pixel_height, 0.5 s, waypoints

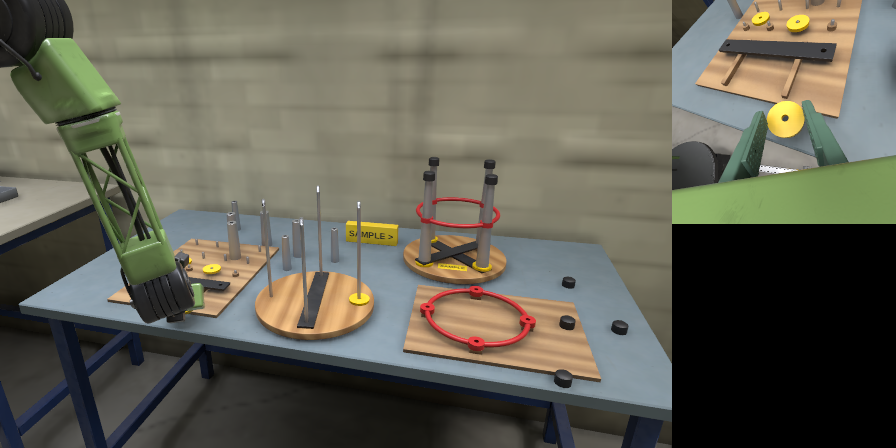R -356 549 899, -19 59 79, 97 1 23, 45. Base. Camera 584, -1 37 93, 100 2 0

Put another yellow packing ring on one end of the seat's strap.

R219247182501513500490 B500500500
